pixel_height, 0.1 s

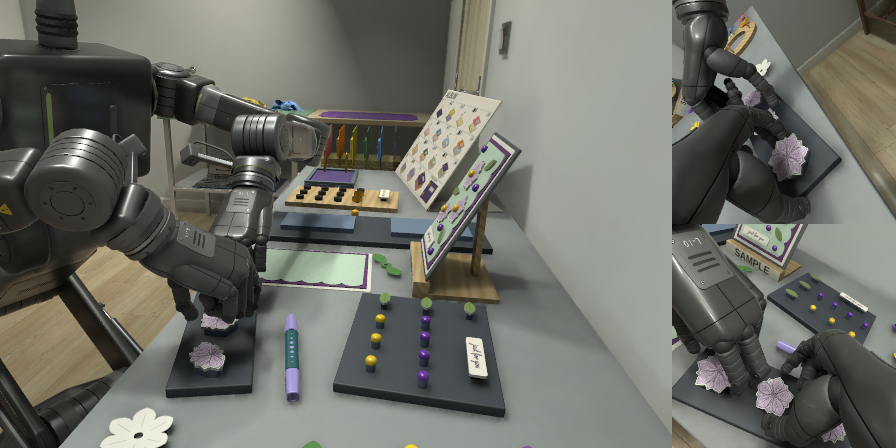R -129 284 510, -4 94 33, 99 0 14, 32, tips 15 14 124, 15 79 125, 6 44 74, -10 40 66, -22 39 59. L -135 301 595, 0 100 -6, 13 6 99, 66, tips 15 -6 125, 24 -86 125, 6 -87 125, -10 -40 66, -22 -39 59. Base. Camera 325, 1 32 95, 100 -3 0

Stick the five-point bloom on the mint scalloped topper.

R219310038t500500500i500500500m500500500r500501500l500500500 L231293017503500500499t500499500i500501501m500500502r500500500l500500500 B500500500
